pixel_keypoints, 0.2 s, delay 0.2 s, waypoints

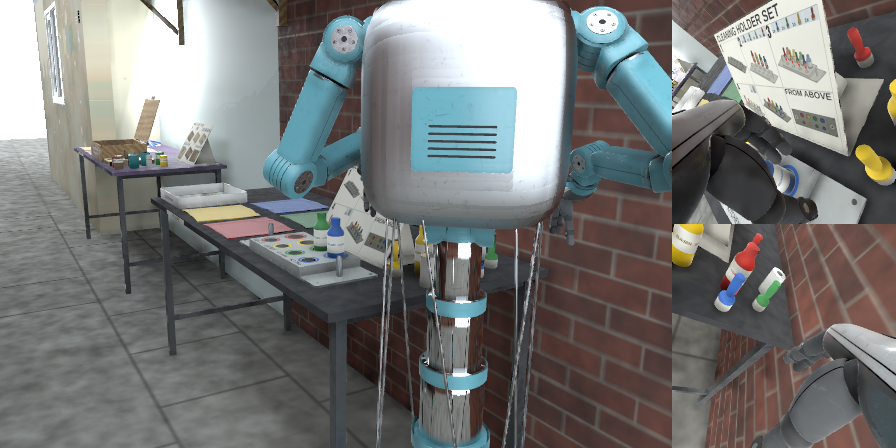R 545 26 1487, 0 98 22, 4 -22 97, 96, tips 15 -12 123, 21 106 124, 4 106 125. L 98 -41 1693, 0 98 22, 4 22 -97, 52, tips 15 -14 125, 21 -80 126, 4 -81 126. Base. Camera 532, 0 -98 -22

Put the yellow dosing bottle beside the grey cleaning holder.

R728441500732523500716506500 L535411500536480497533473502t500501500 B504501372
